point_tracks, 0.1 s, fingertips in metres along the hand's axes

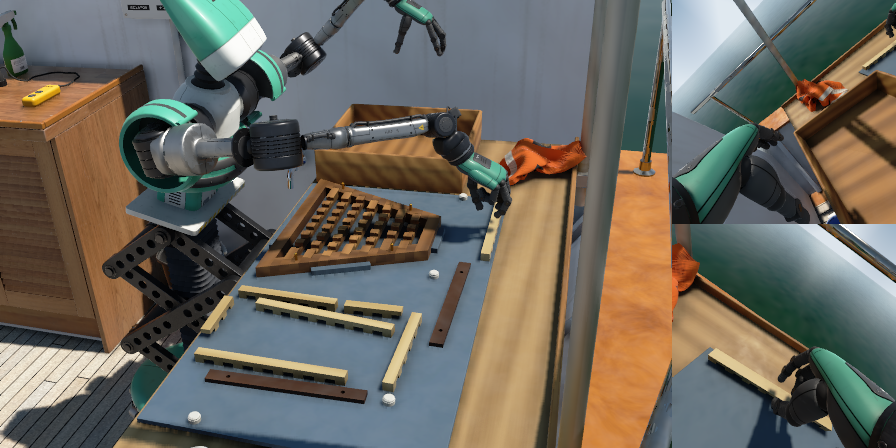R 324 -40 1617, 8 81 59, 96 9 -26, 6, tips 15 30 125, 21 69 125, 6 34 76, -13 69 122, -19 33 63. L 220 -464 2027, 5 88 48, -95 -11 30, 96, tips 15 12 123, 21 -106 124, 4 -106 125, -12 -107 122, -28 -104 102. Base. Camera 1677, -6 -88 -48
0: (488.8, 155.8, 1.547)
1: (480.6, 203.7, 1.620)
2: (493.1, 204.7, 1.613)
3 thumb: (0.015, 0.030, 0.125)
4 index: (0.021, 0.069, 0.125)
5 middle: (0.006, 0.034, 0.076)
6 ring: (-0.013, 0.069, 0.122)
7 little: (-0.019, 0.033, 0.063)
10: (417.2, 3.7, 1.969)
11: (396.2, 48.5, 2.044)
12: (438.8, 50.1, 2.009)
13 thumb: (0.015, 0.012, 0.123)
14 index: (0.021, -0.106, 0.124)
15 middle: (0.004, -0.106, 0.125)
16 ring: (-0.012, -0.107, 0.122)
17 little: (-0.028, -0.104, 0.102)
base: (0.000, 0.000, 0.000)

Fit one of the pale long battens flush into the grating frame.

0: (493.9, 162.6, 1.553)
1: (486.4, 209.9, 1.627)
2: (498.9, 210.9, 1.620)
3 thumb: (0.014, 0.030, 0.125)
4 index: (0.021, 0.068, 0.125)
10: (417.0, 3.6, 1.969)
11: (396.0, 48.4, 2.044)
12: (438.6, 50.0, 2.009)
